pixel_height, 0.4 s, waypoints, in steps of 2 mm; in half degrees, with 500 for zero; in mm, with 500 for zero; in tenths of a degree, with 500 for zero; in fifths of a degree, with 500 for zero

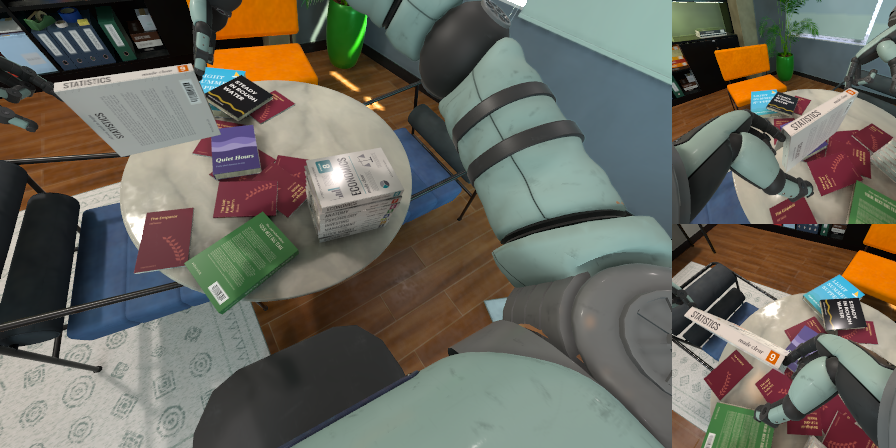R -187 209 372, -24 71 -66, -44 53 73, 41, tips 13 3 104, 13 76 106, 5 37 63. L -366 223 282, 67 74 -2, 13 -14 -98, 40, tips 12 -3 105, 13 -75 105, 5 -37 62. Base. Head -24 49. Camera 1265, 7 87 49, 100 -8 0

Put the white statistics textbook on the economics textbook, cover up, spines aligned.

R194070528499498502499i506497500m500500500 L045106521500502498502t500500500i507495500m500500500 B486493488 E500500
